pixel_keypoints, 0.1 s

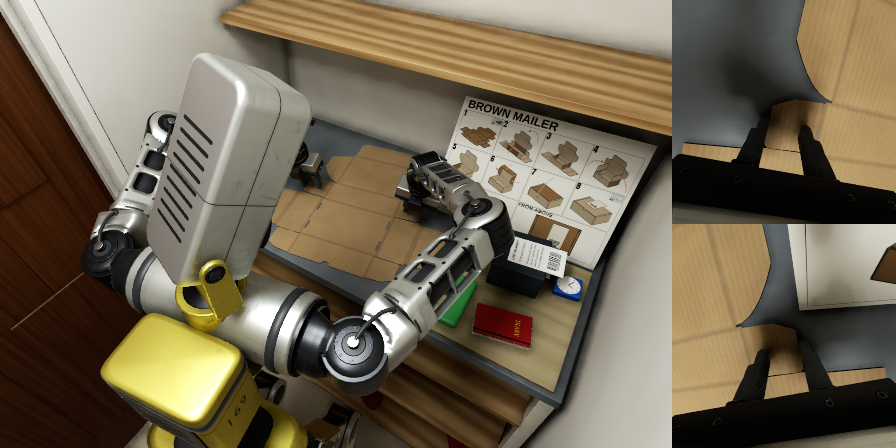R 212 -36 1136, 5 44 89, 91 35 -22, 37. L -70 -120 1234, 27 50 82, 90 18 -41, 37. Base. Camera 838, -5 -68 -73

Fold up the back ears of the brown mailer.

R581435488565464489582474492 L462392487486434487471430485 B500500500
